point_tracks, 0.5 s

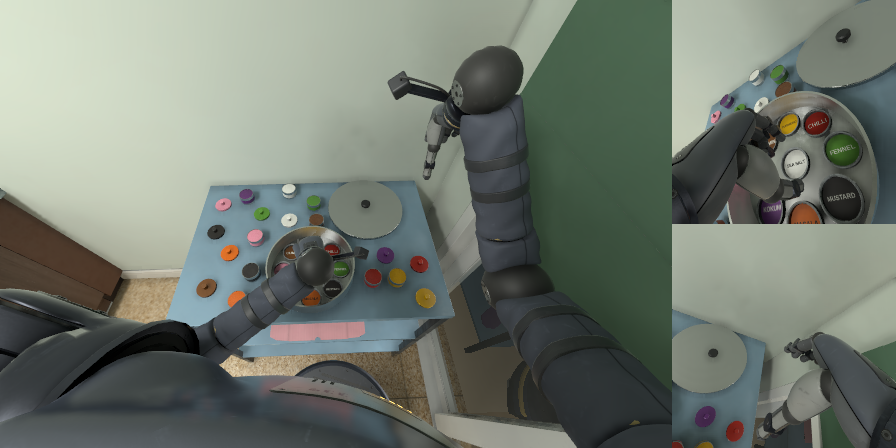R 194 -145 523, 0 57 82, 27 -79 55, 96, tips 15 -12 123, 21 106 124, 4 106 125, -13 107 122, -28 104 102. L -50 107 708, 0 57 82, 25 79 -55, 38, tips 15 -11 125, 15 -83 125, 6 -44 75, -10 -40 66, -21 -39 59. Base. Camera 719, 0 -57 -82
0: (450.1, 96.2, 0.425)
1: (426.4, 172.2, 0.491)
2: (430.2, 136.4, 0.555)
3: (0.015, -0.012, 0.123)
4: (0.021, 0.106, 0.124)
5: (0.004, 0.106, 0.125)
6: (-0.013, 0.107, 0.122)
7: (-0.028, 0.104, 0.102)
10: (313.9, 239.1, 0.609)
11: (319.3, 270.4, 0.692)
12: (314.9, 252.3, 0.724)
13: (0.015, -0.011, 0.125)
14: (0.015, -0.083, 0.125)
15: (0.006, -0.044, 0.075)
16: (-0.010, -0.040, 0.066)
17: (-0.021, -0.039, 0.059)
base: (0.000, 0.000, 0.000)

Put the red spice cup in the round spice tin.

0: (450.7, 96.3, 0.425)
1: (426.9, 172.2, 0.492)
2: (430.6, 136.4, 0.555)
10: (363.5, 244.1, 0.596)
11: (361.9, 275.6, 0.678)
12: (356.6, 256.7, 0.710)
14: (0.016, -0.084, 0.125)
16: (-0.010, -0.041, 0.066)
